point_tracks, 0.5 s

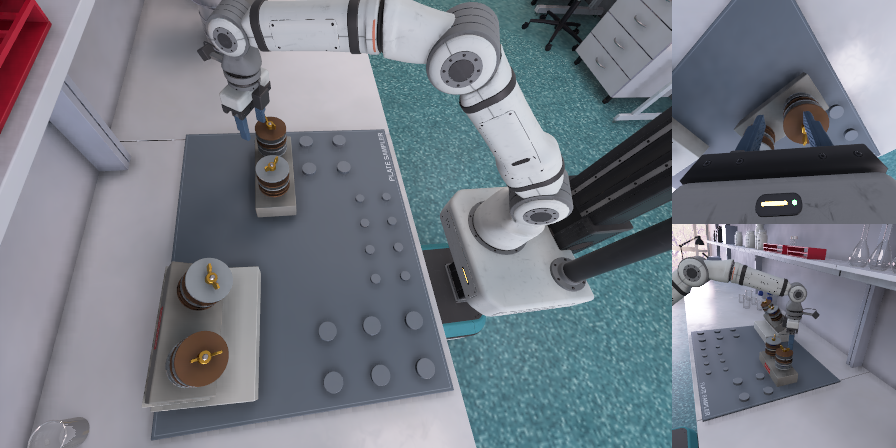R -194 -230 705, -10 45 89, 42 -79 44, 55. Base. Camera 710, 10 -45 -89
0: (243.4, 80.0, 0.598)
1: (243.2, 135.1, 0.688)
2: (260.7, 114.5, 0.721)
base: (0.000, 0.000, 0.000)

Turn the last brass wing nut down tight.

0: (265.8, 81.9, 0.602)
1: (263.1, 136.8, 0.692)
2: (278.1, 115.3, 0.726)
